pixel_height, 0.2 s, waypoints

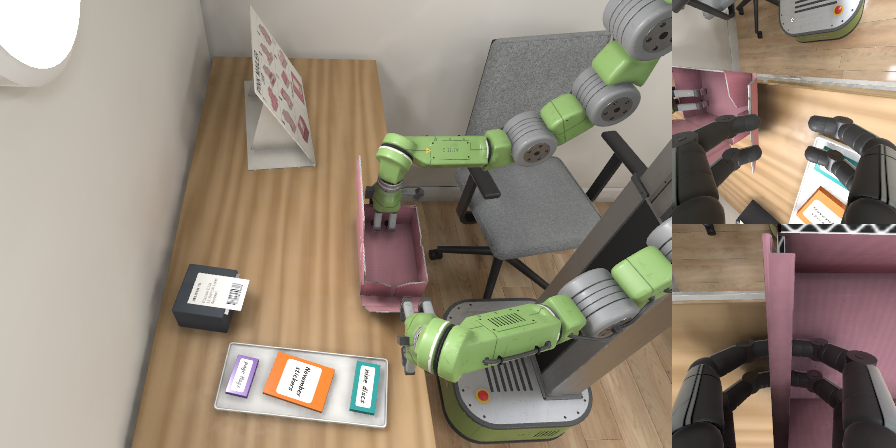R 163 977 777, -4 100 0, 5 0 -100, 6, tips 19 -12 130, 18 10 129, -18 9 130, -18 -13 130. L 198 879 418, 1 86 51, 4 51 -86, 45, tips 18 31 131, 18 -31 131, -18 -31 131, -18 31 131. Base. Camera 976, 4 79 62, 100 -5 0

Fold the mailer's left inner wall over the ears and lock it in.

R379223000500500500497t500502499i500499502m500497498r500507496 L411332097499500500501t500500500i500500500m500500500r500500500 B500500500
